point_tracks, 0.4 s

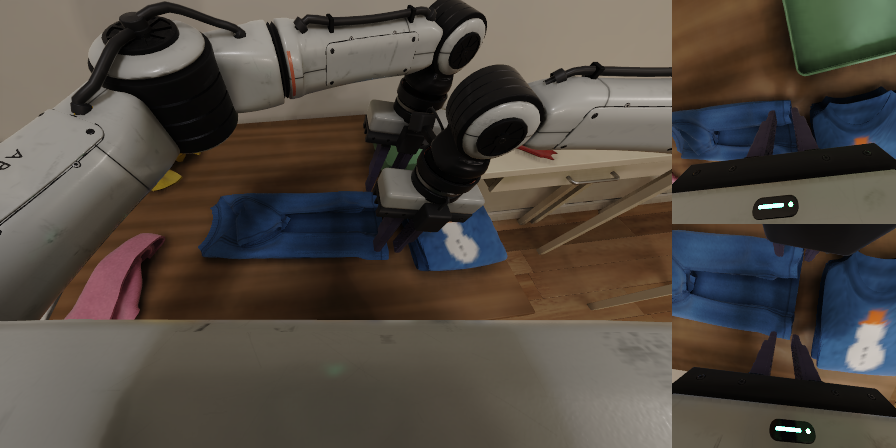R 98 37 418, -15 52 84, 99 6 14, 28. L 91 -85 482, -16 53 84, 99 6 15, 29. Base. Head 0 58. Camera 423, 0 -53 -85
0: (417.1, 204.8, 0.318)
1: (375.1, 242.2, 0.415)
2: (399.6, 243.5, 0.422)
10: (400.0, 136.3, 0.381)
11: (388.3, 184.7, 0.485)
12: (366.6, 182.6, 0.478)
base: (0.000, 0.000, 0.000)
head: (0.002, 1.018)

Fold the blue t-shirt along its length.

0: (416.1, 205.8, 0.322)
1: (374.7, 242.7, 0.419)
2: (399.0, 243.9, 0.426)
10: (400.0, 143.5, 0.392)
11: (388.6, 189.2, 0.496)
12: (367.4, 187.3, 0.489)
